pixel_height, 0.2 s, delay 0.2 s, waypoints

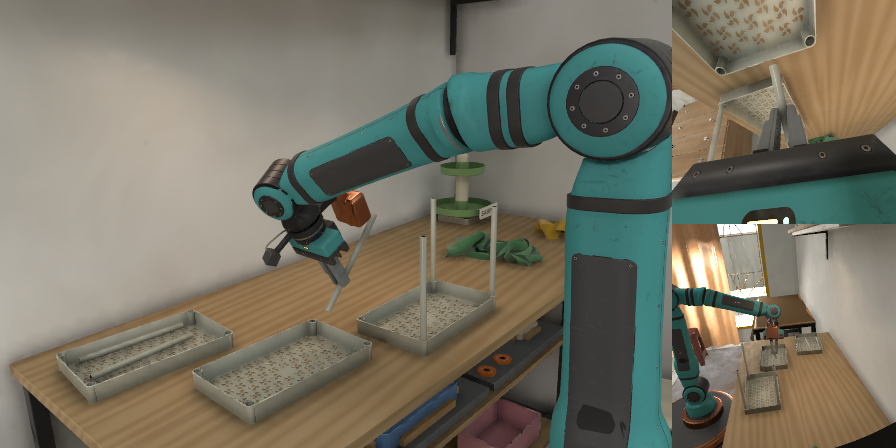R -9 390 1046, 40 86 32, -64 1 76, 11. Base. Camera 518, -1 26 97, 100 4 0

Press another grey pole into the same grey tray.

R345271132525503471489 B500499500
